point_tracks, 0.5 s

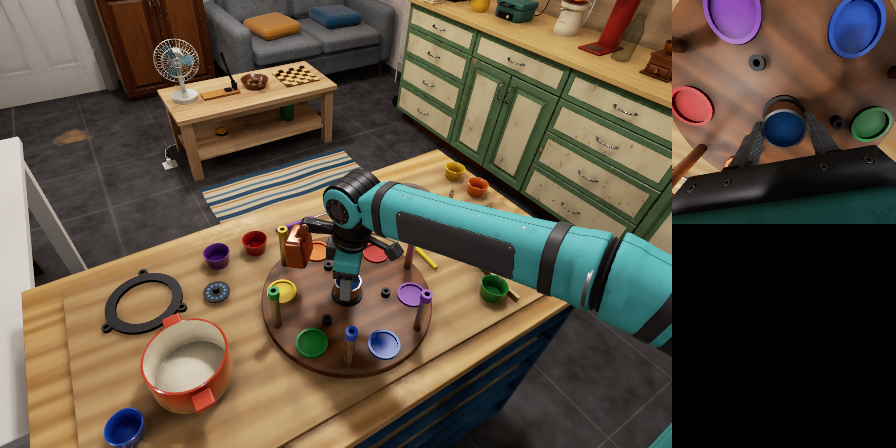R 25 122 840, -3 73 68, -19 67 -72, 55. Camera 726, 3 -73 -68
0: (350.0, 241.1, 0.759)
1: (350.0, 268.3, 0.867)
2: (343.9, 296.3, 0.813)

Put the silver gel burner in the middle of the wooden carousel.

0: (349.3, 244.6, 0.764)
1: (348.9, 273.0, 0.869)
2: (343.7, 297.3, 0.822)
